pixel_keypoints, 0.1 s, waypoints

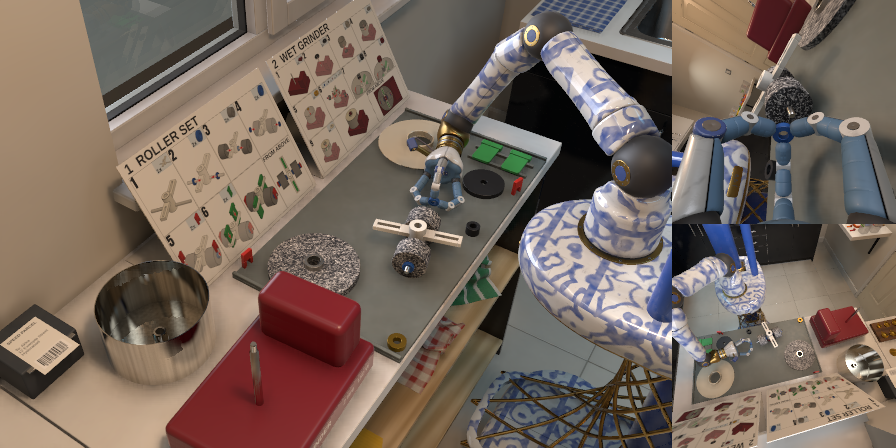R 209 -45 1600, -30 77 -56, 4 60 80, 19, tips 0 -19 132, 14 8 132, -16 8 132. Base. Camera 1961, 1 -74 -67

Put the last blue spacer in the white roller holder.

R604415499593470503592481496t500501499i496498497m503498498 B500500500
